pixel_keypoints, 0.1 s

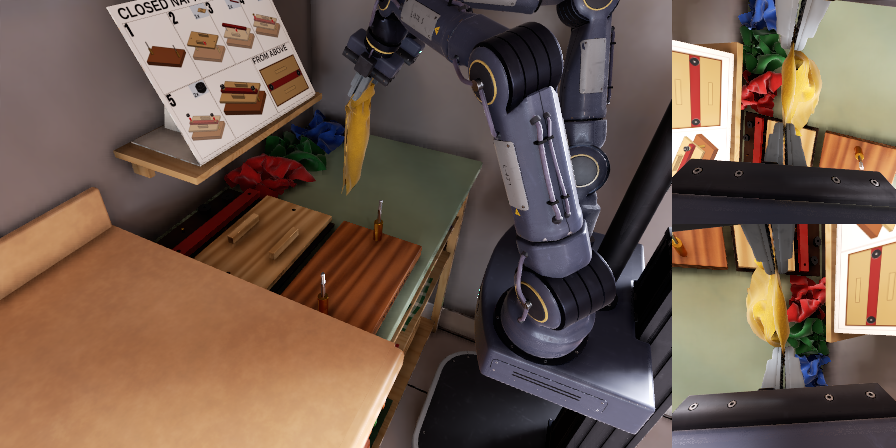R 91 -344 1044, -48 65 59, -79 -61 3, 3. L 42 -285 968, -34 49 80, 79 61 -4, 2. Base. Camera 680, 1 -79 -61

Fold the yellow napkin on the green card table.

R568209528543282526534270526 L544234531525303528515291527 B500500500
